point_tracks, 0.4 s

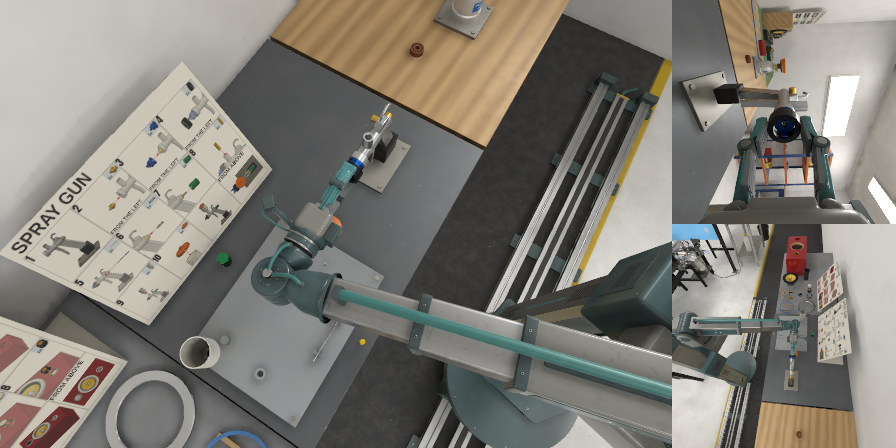R 19 -86 759, 53 -81 27, 0 -31 -95, 41. Base. Camera 856, 0 -32 -95
0: (310.2, 229.0, 0.727)
1: (345.2, 183.0, 0.788)
2: (345.9, 169.0, 0.730)
base: (0.000, 0.000, 0.000)

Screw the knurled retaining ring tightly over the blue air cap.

0: (313.0, 225.2, 0.730)
1: (347.7, 178.5, 0.786)
2: (348.5, 166.6, 0.737)
